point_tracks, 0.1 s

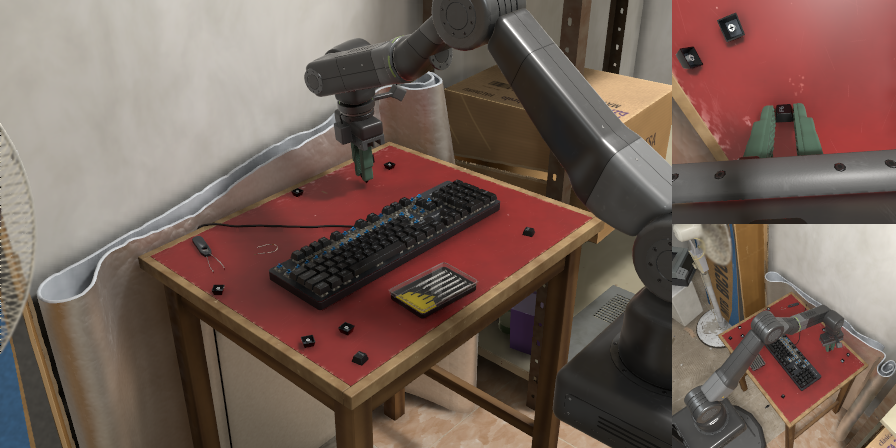R 55 -103 1557, 12 85 52, 46 42 -78, 18. Base. Camera 710, -5 -87 -49
0: (356.5, 114.2, 1.495)
1: (358.3, 167.0, 1.572)
2: (367.6, 174.0, 1.543)
base: (0.000, 0.000, 0.000)

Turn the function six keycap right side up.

0: (337.7, 124.2, 1.485)
1: (356.9, 168.5, 1.571)
2: (365.6, 175.2, 1.543)
